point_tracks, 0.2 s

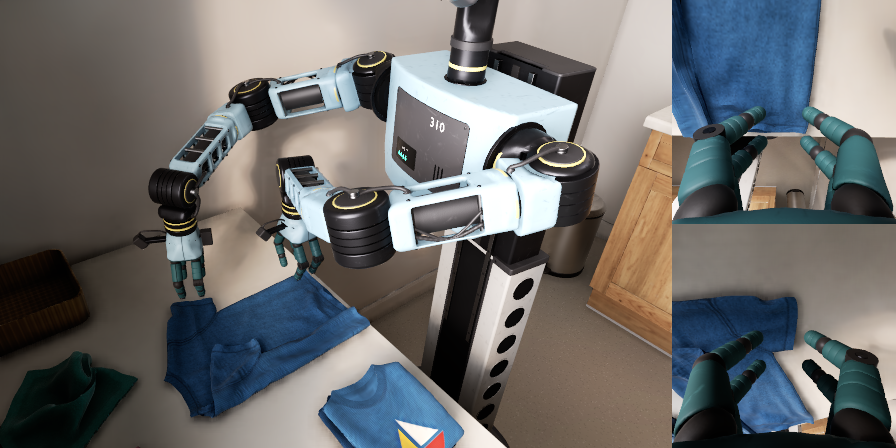R -294 118 1030, -2 83 56, -20 -55 81, 42, tips 19 -29 131, 19 29 131, -19 29 131, -19 -29 131. L -82 87 1086, -2 83 56, -61 -46 65, 37, tips 19 27 131, 19 -27 131, -19 -27 131, -19 27 131. Base. Camera 759, 3 -83 -56
0: (181.9, 232.8, 0.962)
1: (190.5, 290.8, 1.005)
2: (191.4, 271.1, 1.055)
3: (0.019, -0.029, 0.131)
4: (0.019, 0.029, 0.131)
5: (-0.019, 0.029, 0.131)
6: (-0.019, -0.029, 0.131)
10: (295.9, 216.8, 1.019)
11: (289.8, 256.8, 1.104)
12: (304.6, 270.3, 1.067)
13: (0.019, 0.027, 0.131)
14: (0.019, -0.027, 0.131)
15: (-0.019, -0.027, 0.131)
16: (-0.019, 0.027, 0.131)
base: (0.000, 0.000, 0.000)

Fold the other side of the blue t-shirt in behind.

0: (181.3, 243.1, 0.971)
1: (189.2, 300.1, 1.014)
2: (190.4, 280.3, 1.064)
3: (0.019, -0.030, 0.131)
4: (0.019, 0.030, 0.131)
6: (-0.019, -0.030, 0.131)
10: (295.3, 221.2, 1.044)
11: (289.0, 259.7, 1.130)
12: (303.6, 273.2, 1.093)
14: (0.019, -0.027, 0.132)
15: (-0.019, -0.027, 0.132)
base: (0.000, 0.000, -0.001)
